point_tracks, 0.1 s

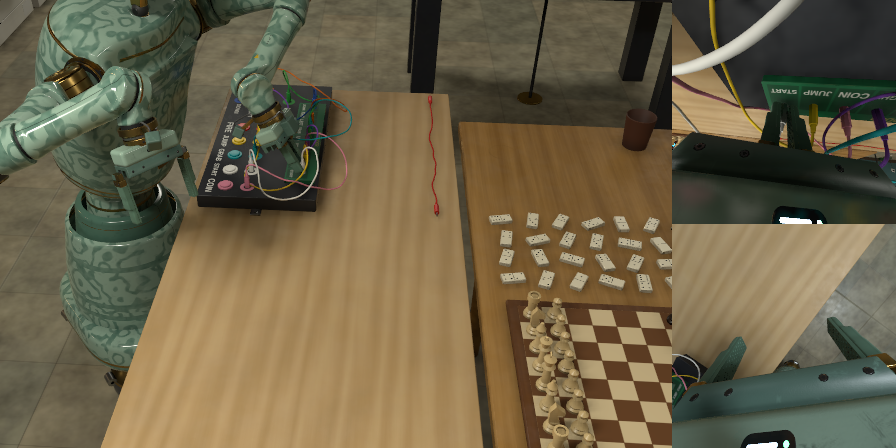R -307 -37 1447, 24 90 37, -72 42 -55, 110. L -85 -134 1849, 48 79 38, 32 -56 76, 10. Base. Camera 1840, 1 -80 -60
0: (141.5, 139.5, 1.402)
1: (193.2, 187.7, 1.483)
2: (132.3, 217.2, 1.411)
10: (271.2, 120.4, 1.803)
11: (300.4, 161.0, 1.860)
12: (295.7, 167.7, 1.837)
base: (0.000, 0.000, 0.000)

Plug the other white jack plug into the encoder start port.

0: (141.9, 139.7, 1.402)
1: (193.5, 187.9, 1.483)
2: (132.6, 217.4, 1.411)
10: (271.7, 124.7, 1.809)
11: (299.6, 166.1, 1.864)
12: (296.5, 170.7, 1.848)
